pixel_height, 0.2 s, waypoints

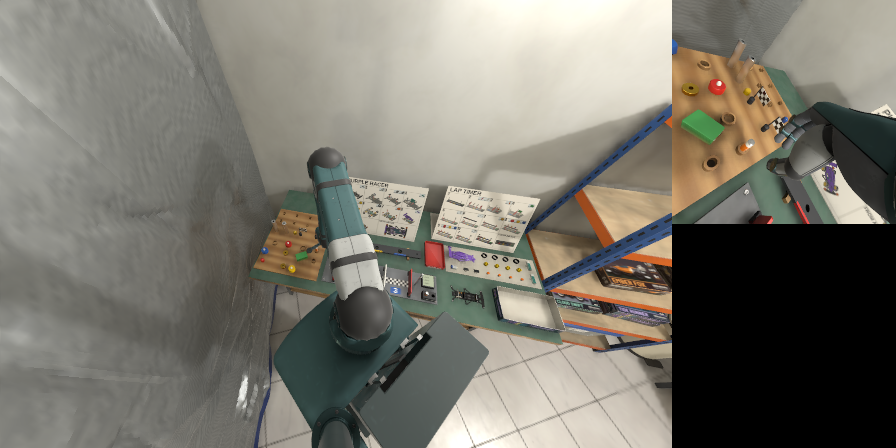R -67 930 575, 1 100 4, -26 -4 96, 25, tips 15 27 125, 24 67 125, 7 67 125. Base. Camera 1053, 0 81 59, 100 0 0

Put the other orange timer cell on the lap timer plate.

R315241100500494500501t500500500i499500500m500500500 B500500500
